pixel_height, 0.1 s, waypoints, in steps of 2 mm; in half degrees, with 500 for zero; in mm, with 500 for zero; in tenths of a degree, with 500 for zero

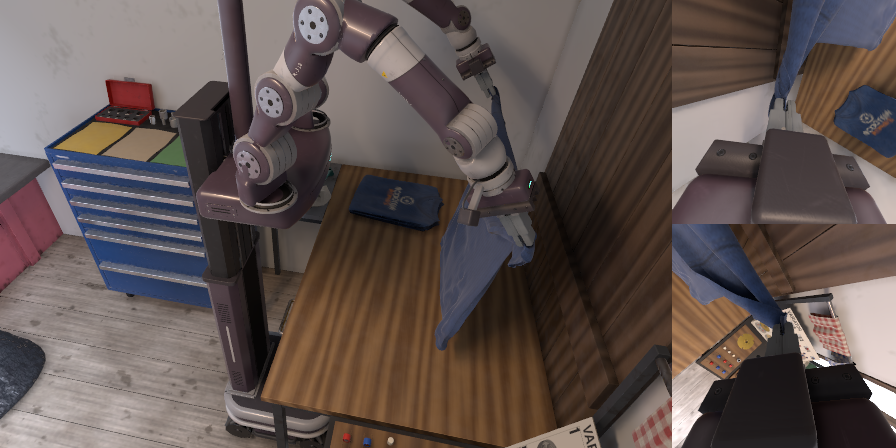R 337 469 550, 59 80 -11, 67 -56 -48, 4. L 457 470 1188, 59 80 -12, -78 60 15, 5. Base. Camera 1865, 2 64 77, 100 -3 0

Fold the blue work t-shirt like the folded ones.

R551248689496500482496 L505097689497499482502 B501500500
